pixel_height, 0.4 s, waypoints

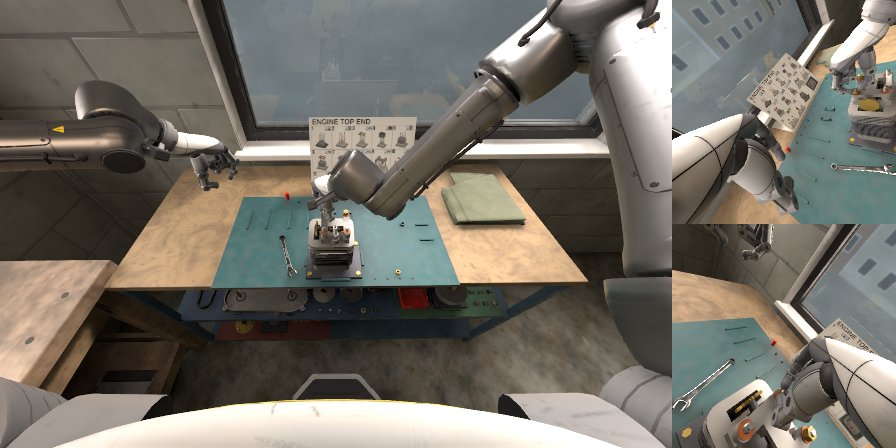R -32 457 421, -2 100 2, -44 -3 90, 1, tips 18 37 122, 19 62 123, 7 47 72, -10 44 64. L -287 371 447, 0 100 0, -58 0 -81, 13, tips 16 -30 123, 18 -72 124, 7 -47 80, -11 -44 71. Base. Head 0 50. Camera 668, 0 77 64, 100 0 0

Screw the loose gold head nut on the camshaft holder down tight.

R323211212501433499502t500498500i500501500m500500502r500500502 L222181297500500500499t500500500i500500500m500500500r500500500
